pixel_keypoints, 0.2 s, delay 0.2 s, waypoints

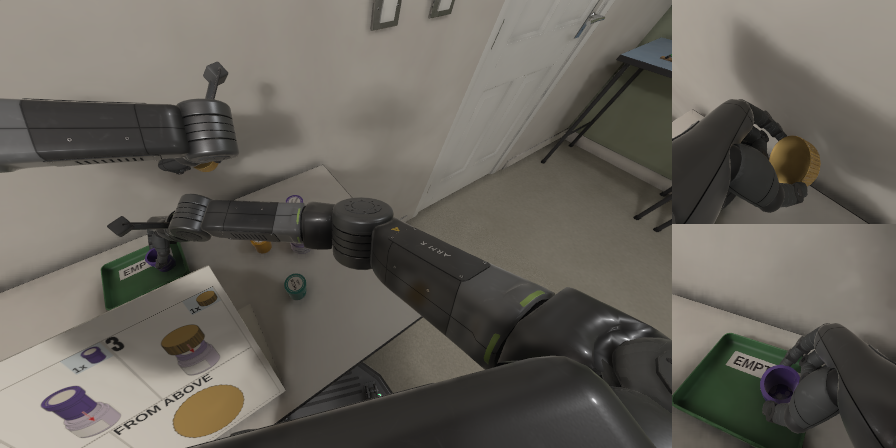R -419 72 579, -46 76 46, -61 -64 46, 27, tips 16 18 124, 16 74 125, 6 45 63, -10 43 56, -22 42 51. L -291 -144 529, -8 6 99, 99 15 7, 34, tips 16 -12 124, 16 -77 125, 6 -45 62, -10 -42 56, -22 -42 51. Base. Camera 567, 1 -59 -81

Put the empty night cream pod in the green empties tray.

R328485501324557498318532503t500499500i500501500m500500500r500499501l501499501 L330362500373400499355396501t502473495i501527493m500501501r501501501l500500500 B500500500
